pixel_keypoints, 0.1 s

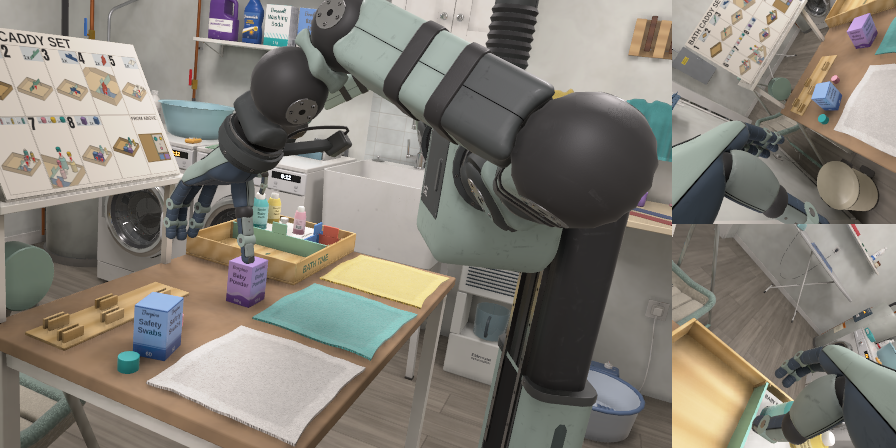R -209 -92 1476, -13 96 26, -81 -25 53, 44, tips 12 11 105, 20 68 105, 5 67 106, -8 34 55. L -130 19 638, -12 96 25, 77 25 -59, 81, tips 13 10 103, 18 -89 104, 3 -89 105, -11 -90 102. Base. Camera 480, 12 -96 -25

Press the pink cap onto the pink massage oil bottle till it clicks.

R416379470423456470402446472t500499500i500500500m500501500r500500500 L389361500412544500353507500 B500500500
